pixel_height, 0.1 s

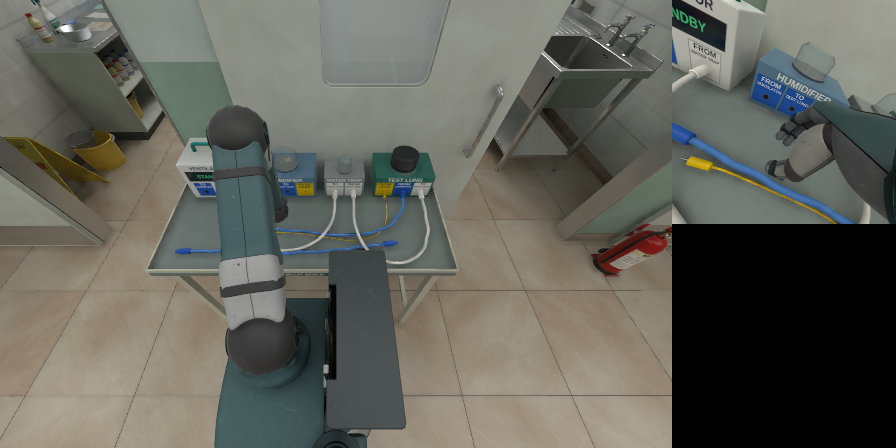R -235 806 621, -27 96 8, 17 -3 98, 34, tips 15 22 124, 24 71 126, 6 72 125. Base. Head -90 54. Camera 885, 0 81 58, 100 0 0

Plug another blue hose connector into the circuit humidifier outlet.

R275214078500500500501t500499501i500500500m500501500 B549500499 E501500
